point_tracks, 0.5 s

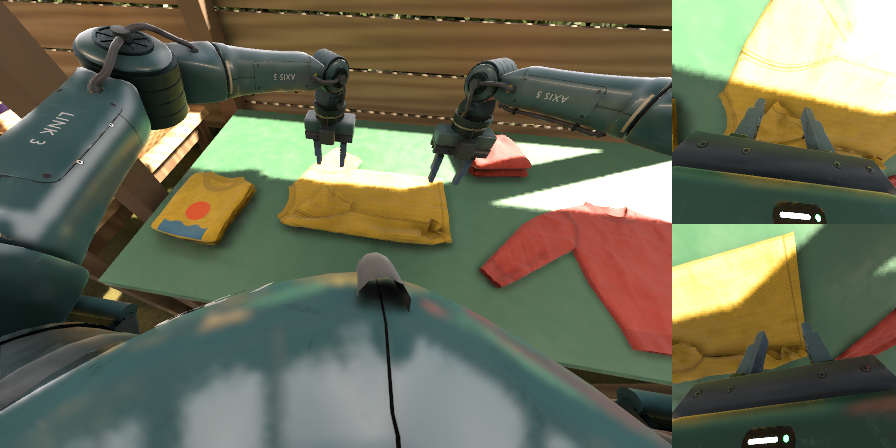R 266 -113 550, -2 67 75, 99 13 -9, 48. L -14 -171 599, 0 58 81, 99 13 -9, 51. Base. Head 9 54. Camera 474, 0 -58 -81
0: (465.7, 128.9, 0.460)
1: (429.1, 175.2, 0.553)
2: (457.7, 178.4, 0.547)
10: (329.0, 115.7, 0.502)
11: (342.9, 160.7, 0.596)
12: (316.8, 157.8, 0.603)
base: (0.000, 0.000, 0.000)
head: (0.150, 0.948)

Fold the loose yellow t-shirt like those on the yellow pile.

0: (462.7, 128.3, 0.483)
1: (427.6, 169.6, 0.584)
2: (454.7, 172.6, 0.577)
10: (334.0, 115.1, 0.525)
11: (348.2, 152.4, 0.631)
12: (322.8, 149.8, 0.638)
head: (0.149, 0.947)
